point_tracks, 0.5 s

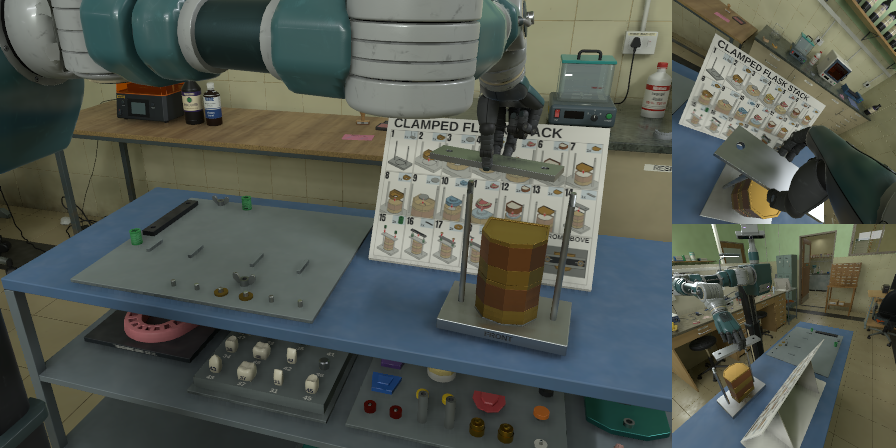R 239 -103 849, 1 92 40, 56 -34 75, 46, tips 15 15 124, 24 76 125, 6 76 125, -10 42 56, -22 41 51. Base. Camera 1397, -2 -91 -41
0: (502.9, 72.9, 0.801)
1: (486.2, 160.2, 0.824)
2: (501.6, 149.3, 0.874)
3: (0.015, 0.015, 0.124)
4: (0.024, 0.076, 0.125)
5: (0.006, 0.076, 0.125)
6: (-0.010, 0.042, 0.056)
7: (-0.022, 0.041, 0.051)
base: (0.000, 0.000, 0.000)

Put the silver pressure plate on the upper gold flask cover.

0: (530.9, 87.6, 0.789)
1: (520.0, 174.9, 0.816)
2: (524.2, 164.3, 0.859)
3: (0.017, 0.044, 0.117)
4: (0.023, 0.061, 0.122)
5: (0.006, 0.062, 0.121)
